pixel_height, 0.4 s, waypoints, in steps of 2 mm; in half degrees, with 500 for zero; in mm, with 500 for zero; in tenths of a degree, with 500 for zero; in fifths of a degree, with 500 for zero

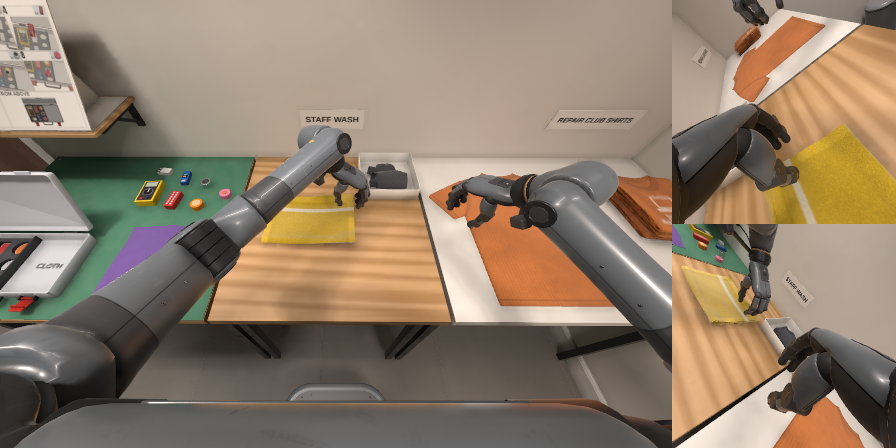R 303 461 382, -5 99 9, -48 -10 87, 43, tips 17 17 124, 26 77 124, 6 77 124, -15 77 121. L 40 559 507, -10 100 0, -99 -10 -6, 37, tips 17 -20 123, 26 -74 124, 6 -74 125, -15 -74 121. Base. Head 0 53. Camera 1435, 0 80 61, 100 0 0

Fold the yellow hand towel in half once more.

R462212487500500500501t500500500i500500500m500500500r500501500 L348213412500500500501t500500500i500501500m500500500r500500500 B500500500
